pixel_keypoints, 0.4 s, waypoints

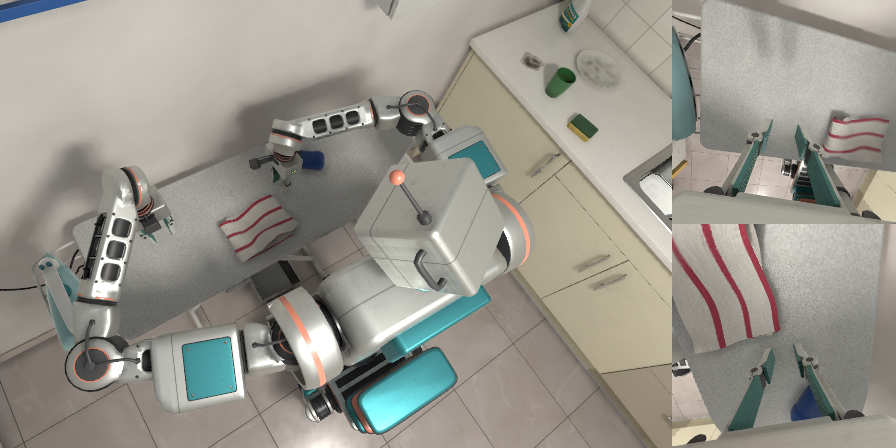R -173 -127 1372, -18 38 91, -60 -77 20, 34. L -450 22 1142, -10 36 93, 84 -48 27, 41. Camera 2141, 17 -40 -90

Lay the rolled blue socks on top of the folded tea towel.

R459379485460429480450394491 L311485500
